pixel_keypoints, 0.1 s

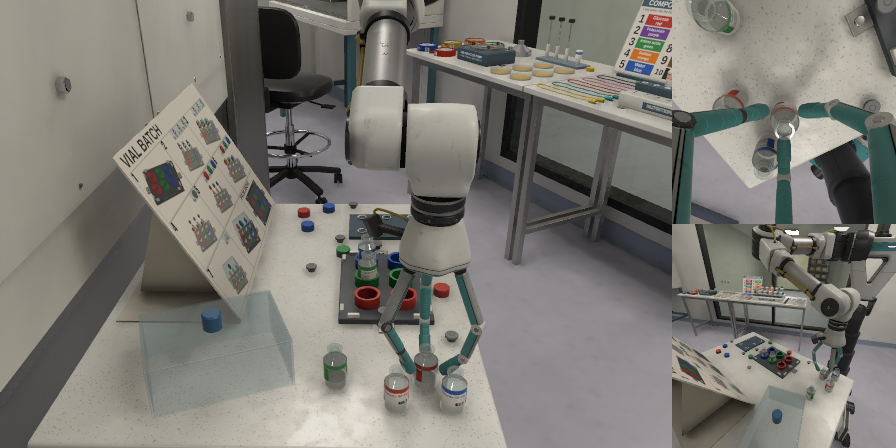R 116 172 762, 1 90 44, 89 -21 41, 34, tips 0 -24 199, 20 12 199, -20 12 200. Base. Camera 536, -1 -89 -45

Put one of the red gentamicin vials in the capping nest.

R595580500573709502604691498t500504500i496498500m505497500 B500500500
